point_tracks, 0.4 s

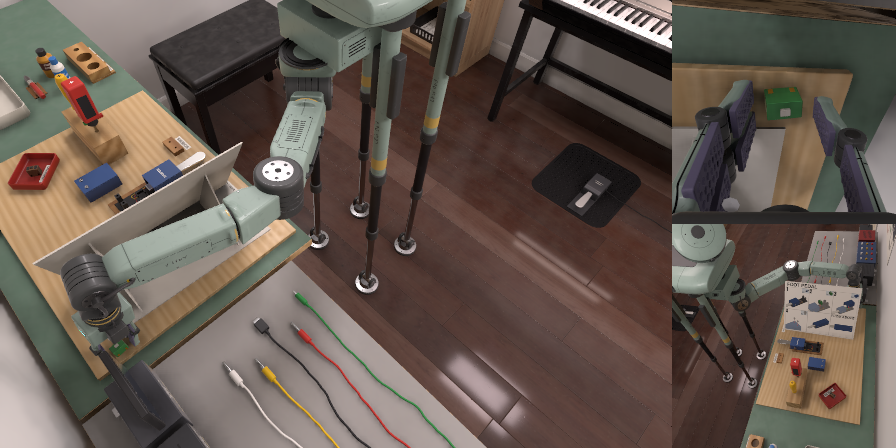R -438 239 926, -19 60 78, -64 52 -56, 46. Base. Camera 941, -1 -57 -82
0: (103.6, 316.3, 0.832)
1: (130.1, 331.9, 0.944)
2: (99.9, 354.1, 0.907)
base: (0.000, 0.000, 0.000)

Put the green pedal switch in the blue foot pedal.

0: (104.5, 317.4, 0.837)
1: (124.6, 337.4, 0.941)
2: (107.2, 350.2, 0.919)
